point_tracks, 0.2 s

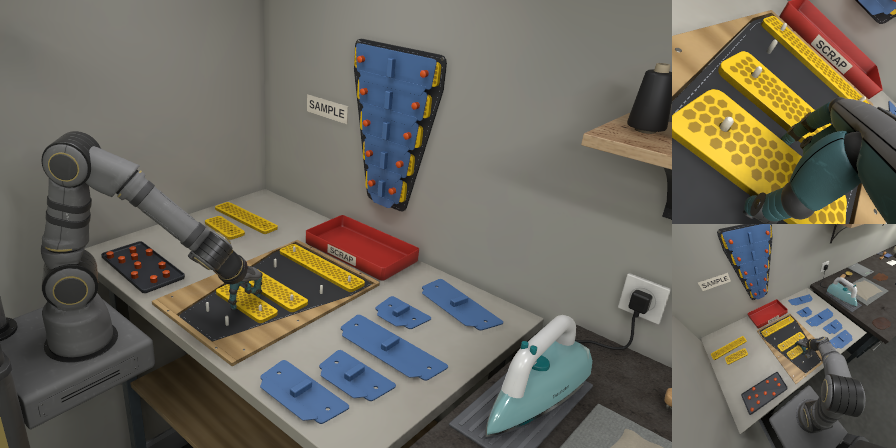R -206 173 1415, -13 83 54, 70 -30 64, 38, tips 13 5 105, 12 75 106, 5 37 53. Base. Camera 809, 4 -90 -44
0: (248.0, 256.2, 1.350)
1: (234.8, 303.3, 1.396)
2: (255.1, 293.6, 1.433)
3: (0.013, 0.005, 0.105)
4: (0.012, 0.075, 0.106)
5: (0.005, 0.037, 0.053)
base: (0.000, 0.000, 0.000)

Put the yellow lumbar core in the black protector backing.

0: (247.3, 245.5, 1.344)
1: (232.5, 294.0, 1.387)
2: (256.2, 282.9, 1.430)
3: (0.013, -0.002, 0.105)
4: (0.012, 0.080, 0.106)
5: (0.005, 0.037, 0.058)
